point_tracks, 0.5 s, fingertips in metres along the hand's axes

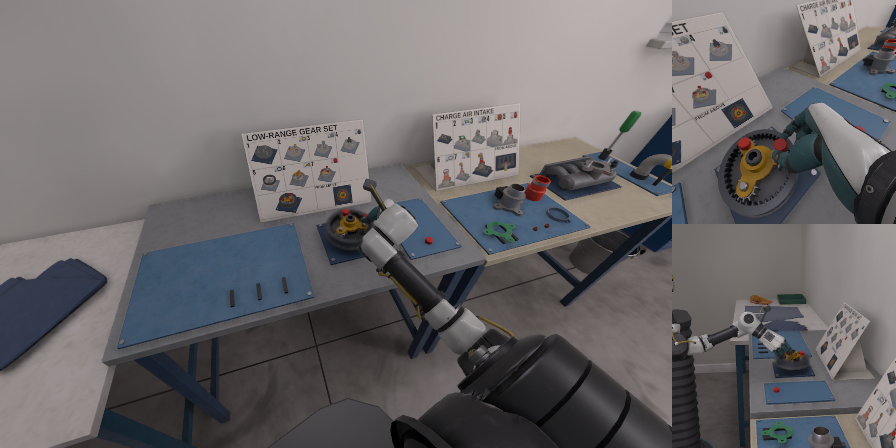R 95 -20 805, -50 23 83, 67 -51 54, 8, tips 16 31 125, 15 64 125, 7 44 64, -10 43 57, -22 42 52. Base. Head -33 43. Camera 640, 0 -72 -69
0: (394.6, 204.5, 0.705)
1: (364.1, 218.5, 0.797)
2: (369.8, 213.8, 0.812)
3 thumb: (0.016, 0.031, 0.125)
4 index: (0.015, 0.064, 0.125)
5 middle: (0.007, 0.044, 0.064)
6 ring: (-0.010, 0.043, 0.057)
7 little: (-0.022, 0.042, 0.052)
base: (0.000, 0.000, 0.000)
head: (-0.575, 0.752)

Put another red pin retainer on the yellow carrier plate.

0: (391.9, 206.3, 0.711)
1: (362.3, 219.9, 0.804)
2: (366.2, 216.5, 0.815)
3 thumb: (0.017, 0.040, 0.123)
4 index: (0.016, 0.057, 0.123)
5 middle: (0.007, 0.044, 0.065)
6 ring: (-0.010, 0.042, 0.057)
7 little: (-0.022, 0.042, 0.051)
